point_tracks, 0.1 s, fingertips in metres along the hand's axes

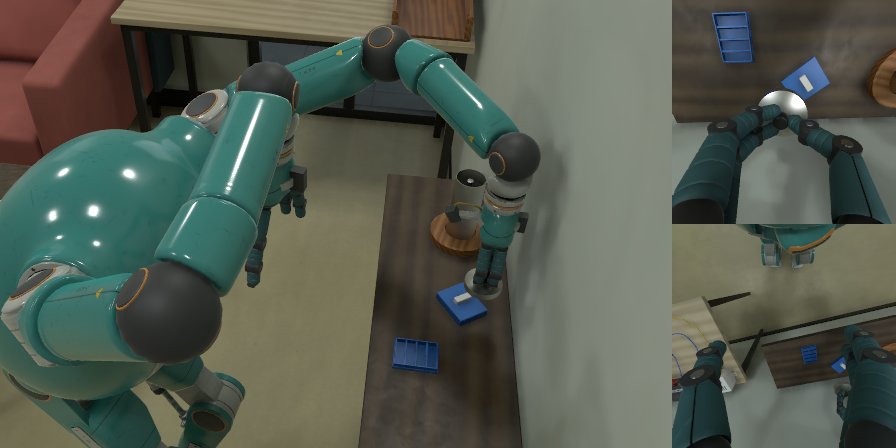R -86 21 952, -3 74 67, 31 -63 71, 126, tips 0 -75 146, 12 74 147, -12 74 147. L 249 79 1137, -3 75 66, 21 -64 74, 7, tips 0 12 144, 12 -12 146, -12 -12 146. Base. Camera 950, 3 -74 -67
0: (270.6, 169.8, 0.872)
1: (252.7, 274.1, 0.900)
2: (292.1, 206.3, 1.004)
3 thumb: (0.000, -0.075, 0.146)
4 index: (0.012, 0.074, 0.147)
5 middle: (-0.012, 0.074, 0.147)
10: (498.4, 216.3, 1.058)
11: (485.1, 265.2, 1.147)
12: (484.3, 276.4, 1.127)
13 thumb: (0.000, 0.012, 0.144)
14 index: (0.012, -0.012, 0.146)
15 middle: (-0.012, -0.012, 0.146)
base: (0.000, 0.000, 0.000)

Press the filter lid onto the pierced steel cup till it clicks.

0: (270.5, 169.7, 0.872)
1: (252.7, 274.0, 0.900)
2: (292.1, 206.2, 1.004)
10: (496.5, 185.9, 1.082)
11: (483.3, 237.2, 1.169)
12: (482.7, 245.0, 1.155)
13 thumb: (0.000, 0.003, 0.140)
14 index: (0.012, -0.004, 0.143)
15 middle: (-0.012, -0.005, 0.143)
